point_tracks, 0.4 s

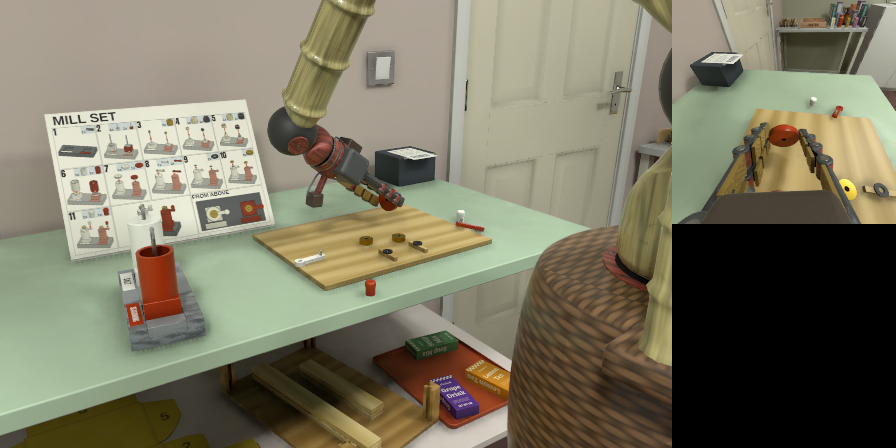R 97 -56 1130, 61 35 71, 67 24 -70, 46. Camera 1253, -2 -94 -33
0: (348.1, 169.6, 1.045)
1: (372.0, 191.5, 1.153)
2: (396.4, 198.4, 1.107)

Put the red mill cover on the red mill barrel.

0: (338.2, 117.2, 0.988)
1: (356.1, 160.6, 1.088)
2: (380.3, 166.0, 1.043)
